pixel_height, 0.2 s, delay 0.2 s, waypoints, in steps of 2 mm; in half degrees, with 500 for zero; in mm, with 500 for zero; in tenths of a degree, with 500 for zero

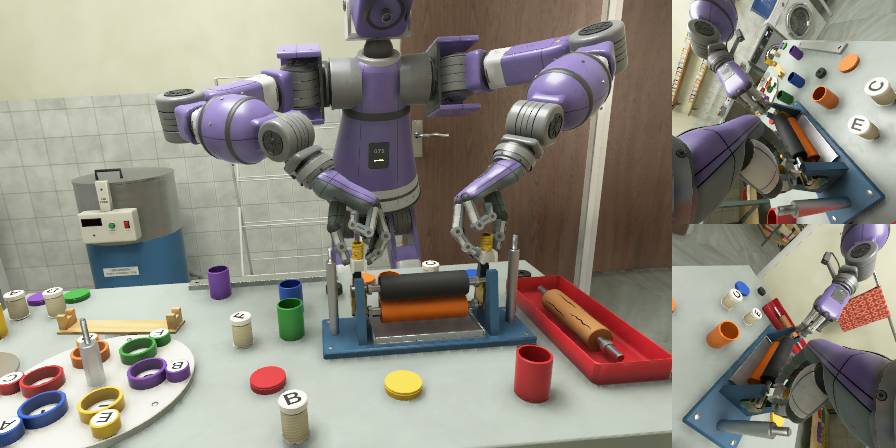R 22 246 666, 0 92 -38, 100 2 6, 19, tips 15 30 124, 24 63 125, 6 64 125, -10 44 55. L 227 246 679, 5 92 -39, 100 -3 6, 18, tips 16 -31 124, 24 -64 125, 7 -64 125, -10 -43 56. Base. Camera 1190, -1 28 96, 100 5 0

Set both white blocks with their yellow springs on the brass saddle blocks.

R357258470500500500484t502518494i498490496m499491497r500500500 L485250470500500500485t503473489i498514495m499514494r500500500 B500500500
